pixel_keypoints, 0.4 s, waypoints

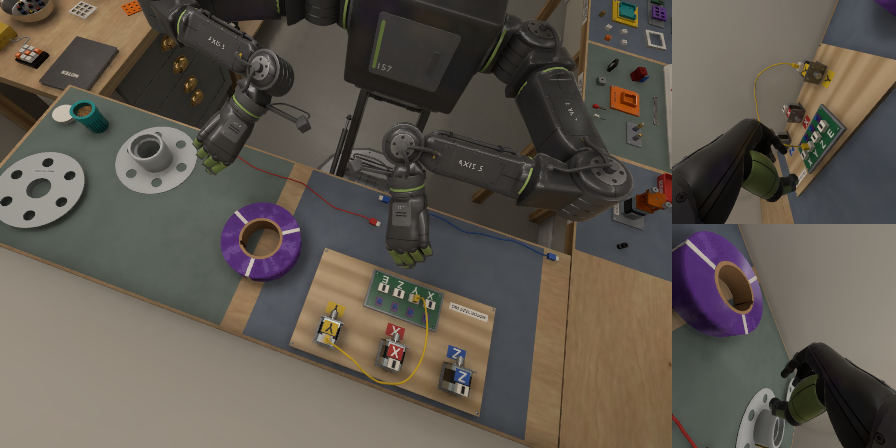R -257 -139 654, -63 14 76, -30 87 -40, 20, tips 15 23 124, 15 72 125, 7 43 74, -10 41 66, -21 39 59. L 155 57 611, 48 53 70, 36 -85 39, 19, tips 15 -23 124, 15 -71 125, 7 -43 74, -10 -40 66, -21 -39 60. Base. Camera 717, 7 -34 -94

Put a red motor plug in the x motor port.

R402372499384392497376411501t500499500i500500500m500500500r500500499l501500500 L556493500580526502573556498t500500500i500500500m500500500r500500500l500500500 B456464500
